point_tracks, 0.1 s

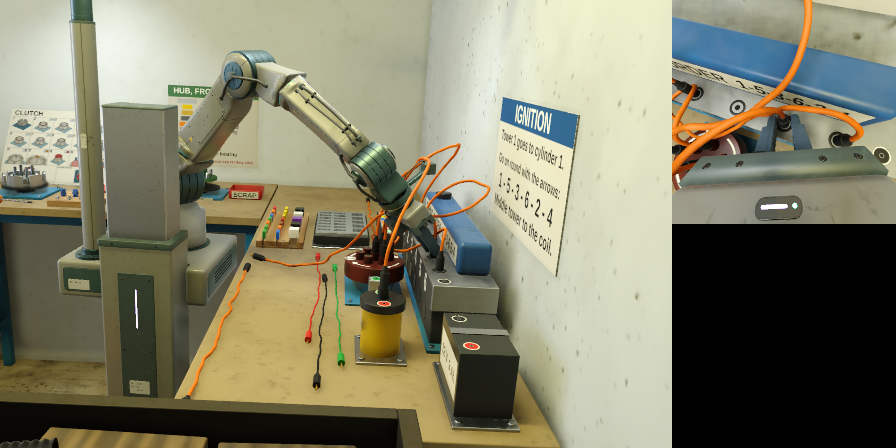R 195 47 1273, 56 70 44, 38 25 -89, 20. Base. Camera 512, 4 -97 -26
0: (400.2, 203.9, 1.220)
1: (425.3, 243.4, 1.290)
2: (435.4, 248.9, 1.255)
base: (0.000, 0.000, 0.000)

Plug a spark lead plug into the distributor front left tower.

0: (397.2, 200.0, 1.215)
1: (422.6, 239.8, 1.285)
2: (432.7, 245.3, 1.249)
